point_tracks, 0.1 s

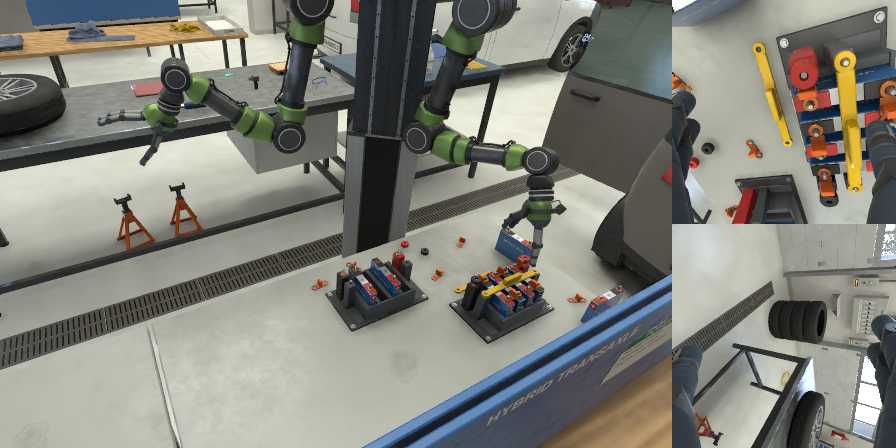R -577 -226 1152, -85 52 5, -42 -63 -65, 126, tips 0 -75 146, 12 74 147, -12 74 147. L 521 51 1188, -9 74 67, 15 68 -72, 126, tips 0 75 146, 12 -74 146, -12 -74 147. Base. Camera 911, 3 -80 -60
0: (160.4, 116.9, 1.146)
1: (143.2, 159.8, 1.199)
2: (103.0, 119.4, 1.104)
3: (0.000, -0.075, 0.146)
4: (0.012, 0.074, 0.147)
5: (-0.012, 0.074, 0.147)
10: (537.1, 208.7, 1.108)
11: (532.2, 260.1, 1.136)
12: (508.2, 223.4, 1.241)
13: (0.000, 0.075, 0.146)
14: (0.012, -0.074, 0.146)
15: (-0.012, -0.074, 0.147)
base: (0.000, 0.000, 0.000)

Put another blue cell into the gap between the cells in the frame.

10: (539.4, 198.9, 1.177)
11: (543.2, 247.1, 1.203)
12: (508.1, 217.2, 1.304)
13: (0.000, 0.075, 0.145)
15: (-0.012, -0.074, 0.146)
